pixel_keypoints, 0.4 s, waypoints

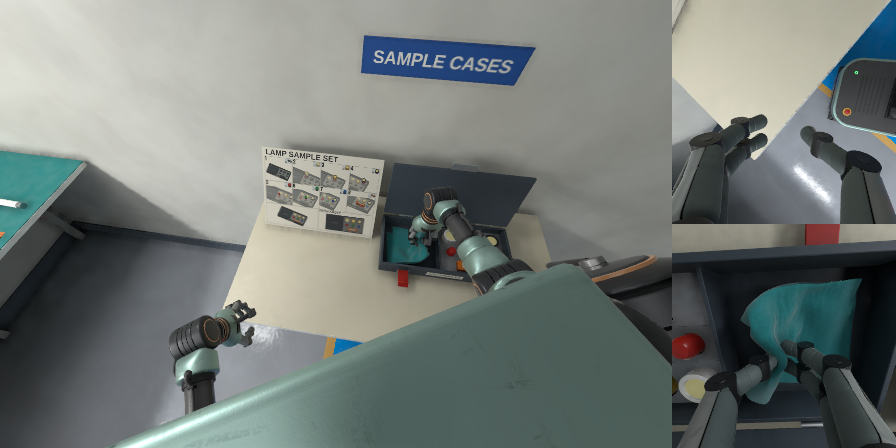R 290 60 936, 0 54 84, -99 -12 8, 0, tips 0 -12 145, 12 4 146, -12 3 147. L -254 276 755, 10 21 97, 45 86 -23, 36, tips 0 27 145, 12 -26 147, -12 -26 147. Base. Head -20 57. Camera 887, 0 -54 -84

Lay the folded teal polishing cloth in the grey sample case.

R595505526589531523583530523t500515493i500489495m500487494 L389654500415659499406627501t500500500i500500500m500500500 B500500500
